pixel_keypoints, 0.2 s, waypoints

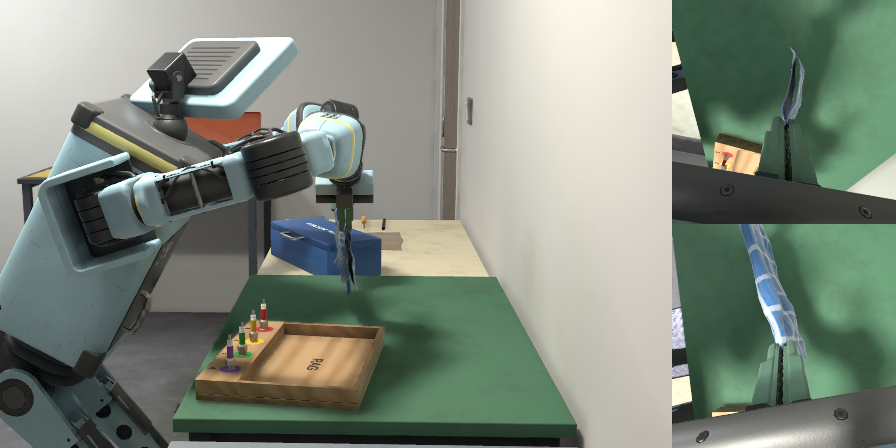R 19 0 1867, 2 76 65, 100 0 -3, 2. L 2 -42 2104, -2 99 -17, 100 2 -4, 2. Base. Camera 557, 0 -98 -18

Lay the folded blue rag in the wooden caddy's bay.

R509428470506500471514501471 L506393475508472474501472474
